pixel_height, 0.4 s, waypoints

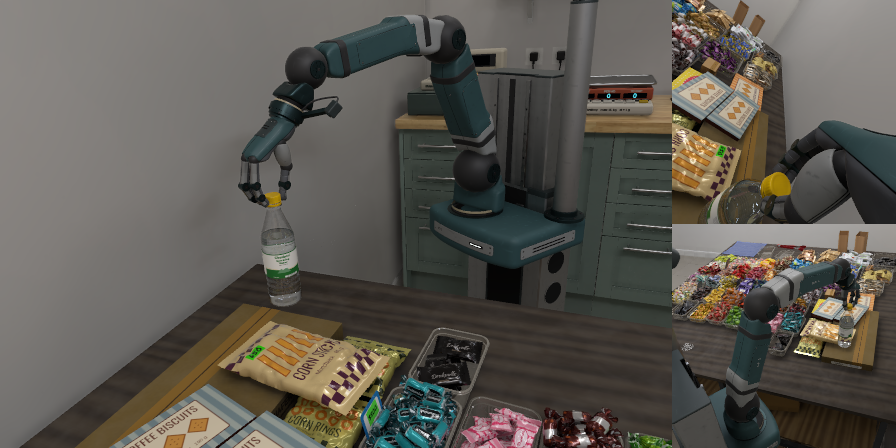R -139 286 867, 1 100 0, -80 1 -60, 23, tips 15 25 124, 21 63 125, 5 63 125. Camera 601, -3 37 93, 100 8 0

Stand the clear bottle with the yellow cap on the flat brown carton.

R236200306500510500485t502526492i499484495m500490496
